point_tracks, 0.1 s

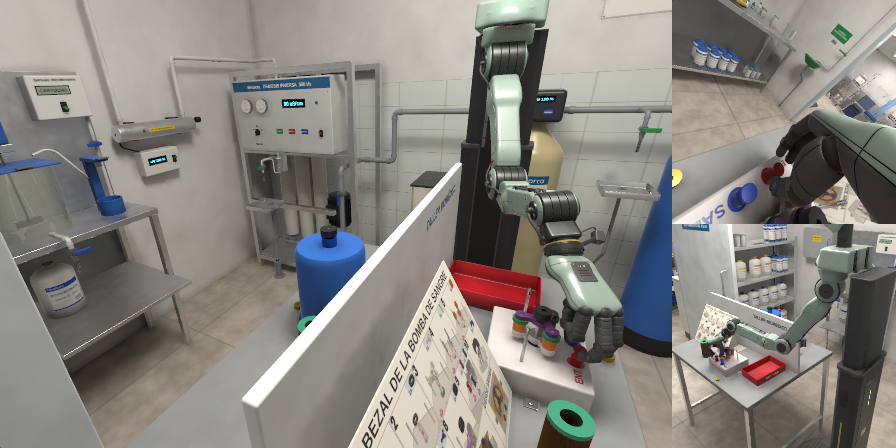R 461 225 622, 0 95 30, 2 30 -95, 32, tips 19 31 148, 30 82 149, 8 82 150, -13 48 79. Base. Camera 576, -5 -92 -38
0: (595.4, 285.4, 0.586)
1: (570.5, 334.1, 0.647)
2: (590.5, 352.0, 0.597)
3: (0.019, 0.031, 0.148)
4: (0.030, 0.082, 0.149)
5: (0.008, 0.082, 0.150)
6: (-0.013, 0.048, 0.079)
base: (0.000, 0.000, 0.000)

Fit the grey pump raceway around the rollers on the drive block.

0: (595.0, 270.1, 0.572)
1: (566.3, 318.1, 0.641)
2: (591.3, 340.2, 0.580)
3: (0.019, 0.024, 0.148)
4: (0.030, 0.088, 0.149)
5: (0.008, 0.088, 0.150)
6: (-0.013, 0.048, 0.080)
